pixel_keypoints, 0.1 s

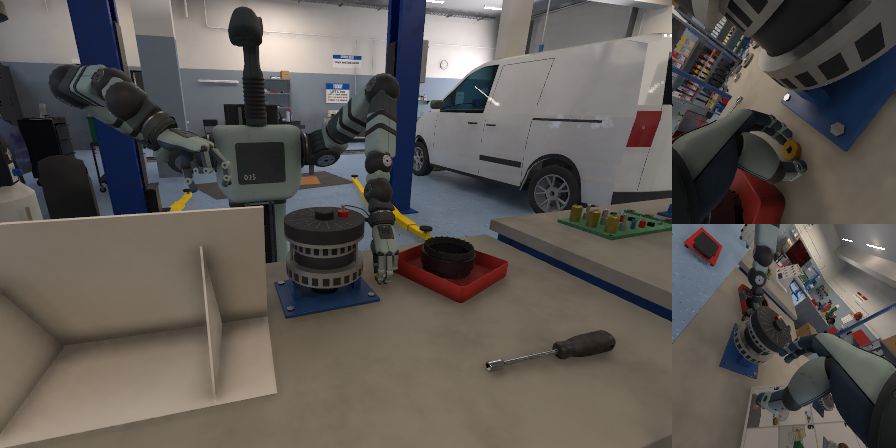R -249 -79 664, 21 93 29, 97 -17 -17, 57, tips 12 5 104, 20 74 105, 6 74 105, -8 34 55. L 103 119 794, -2 95 32, -17 -32 93, 35, tips 13 -15 104, 20 -63 105, 5 -63 105, -8 -34 56. Base. Camera 384, 1 -95 -33

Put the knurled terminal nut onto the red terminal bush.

R353346500355445500392433499t500500500m500500500r500500500 L546502500539567495545581506t500495500i500504500m500505500r500500500 B500500500
